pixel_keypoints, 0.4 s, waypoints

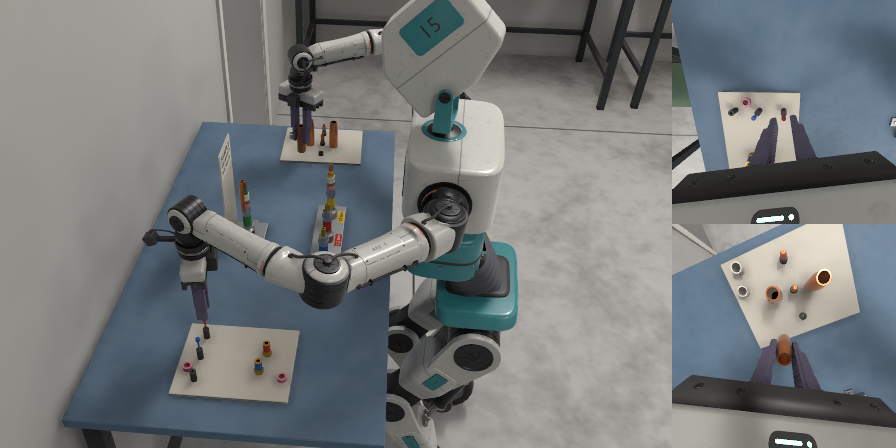R -105 -262 2070, -2 78 62, 83 36 -42, 26. L -289 184 1485, -1 78 62, -8 -62 78, 24. Base. Camera 2008, 1 -78 -62

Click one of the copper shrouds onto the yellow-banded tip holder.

R471315450469370448476370456 L361564500 B500500500
